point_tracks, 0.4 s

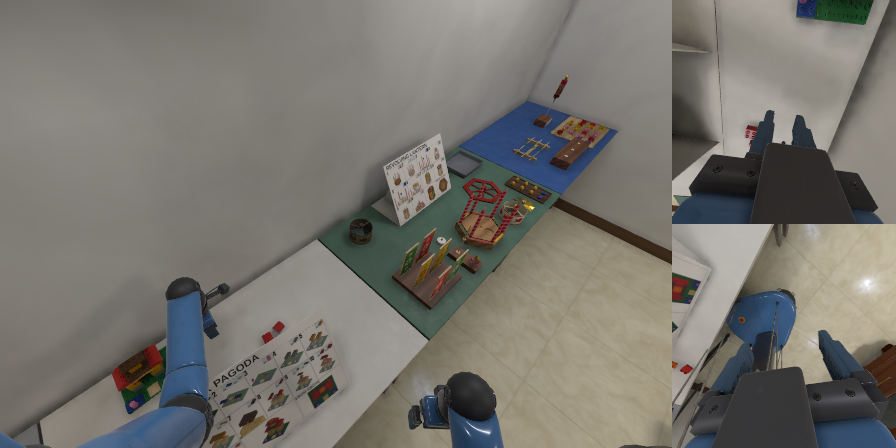R 221 438 649, 0 68 73, 100 2 -2, 94. L -385 324 903, 0 68 73, -61 -58 54, 28. Base. Camera 1025, 0 -68 -73
0: (450.3, 409.3, 0.561)
1: (408.9, 420.0, 0.650)
2: (460.7, 421.8, 0.648)
10: (196.7, 310.1, 0.816)
11: (207.2, 322.3, 0.916)
12: (213.1, 334.5, 0.890)
base: (0.000, 0.000, 0.000)

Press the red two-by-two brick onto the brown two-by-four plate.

0: (450.2, 409.2, 0.561)
1: (408.8, 420.0, 0.650)
2: (460.6, 421.8, 0.648)
10: (240.7, 313.5, 0.869)
11: (246.7, 324.3, 0.970)
12: (252.4, 336.4, 0.943)
